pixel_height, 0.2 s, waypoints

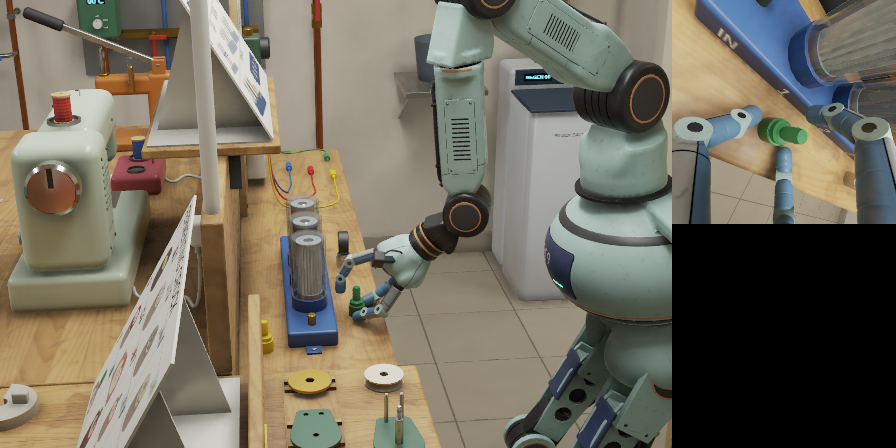R 22 749 1528, -70 70 15, -16 -36 92, 48, tips 0 -32 147, 28 16 146, -27 16 146. Base. Camera 747, -1 37 93, 100 2 0

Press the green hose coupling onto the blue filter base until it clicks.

R356299000500500500487t500512500i490495500m509495500 B500500500
